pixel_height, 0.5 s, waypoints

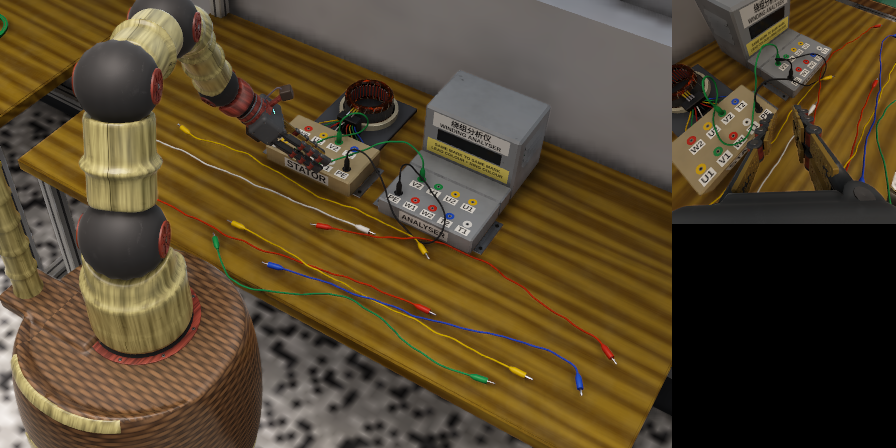R -33 1361 1470, 70 71 4, 11 -5 -99, 28. Base. Camera 1511, 0 73 68, 100 -1 0

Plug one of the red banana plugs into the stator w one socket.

R330198094502528563500 B500500500
